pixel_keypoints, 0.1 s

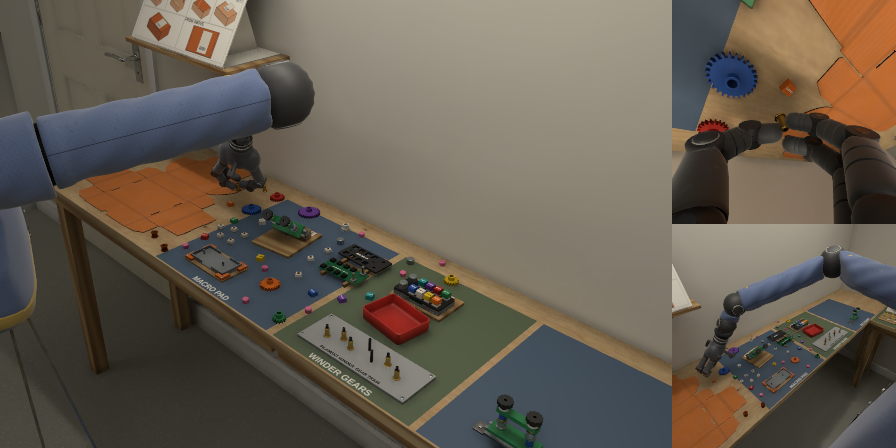R -270 -107 1936, -15 54 83, -95 -32 4, 1, tips 0 -13 158, 15 11 161, -15 9 159. Base. Camera 1699, 1 -87 -49

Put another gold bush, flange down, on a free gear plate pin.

R398398486392444482388443480t500501499i500497499m500500500 B500500500
